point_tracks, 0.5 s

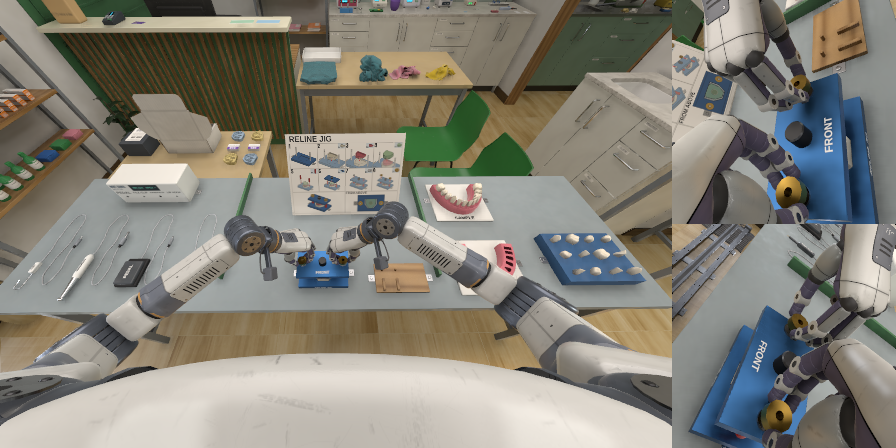R 22 107 679, 0 58 81, -99 -9 6, 19, tips 14 29 124, 24 64 125, 7 63 125, -10 43 56, -22 42 51. L -103 109 677, 0 58 82, -88 38 -27, 19, tips 17 -29 124, 24 -64 126, 6 -63 126, -10 -43 56, -22 -42 51. Base. Head 0 54. Camera 713, 0 -58 -81
0: (343.4, 237.3, 0.582)
1: (348.6, 259.1, 0.678)
2: (335.7, 257.8, 0.680)
3: (0.014, 0.029, 0.124)
4: (0.024, 0.064, 0.125)
5: (0.007, 0.063, 0.125)
6: (-0.010, 0.043, 0.056)
7: (-0.022, 0.042, 0.051)
10: (295.1, 238.2, 0.579)
11: (294.9, 261.7, 0.672)
12: (306.8, 256.2, 0.683)
13: (0.017, -0.029, 0.124)
14: (0.024, -0.064, 0.126)
15: (0.006, -0.063, 0.126)
16: (-0.010, -0.043, 0.056)
17: (-0.022, -0.042, 0.051)
base: (0.000, 0.000, 0.000)
head: (0.002, 0.949)

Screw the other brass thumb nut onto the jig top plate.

0: (343.4, 237.8, 0.582)
1: (345.0, 261.7, 0.674)
2: (339.5, 256.2, 0.685)
3: (0.018, 0.044, 0.120)
4: (0.022, 0.054, 0.123)
5: (0.007, 0.057, 0.123)
6: (-0.011, 0.042, 0.056)
7: (-0.021, 0.041, 0.051)
10: (295.1, 238.2, 0.581)
11: (297.1, 257.7, 0.681)
12: (304.3, 260.4, 0.676)
13: (0.019, -0.047, 0.119)
14: (0.022, -0.052, 0.123)
15: (0.006, -0.055, 0.123)
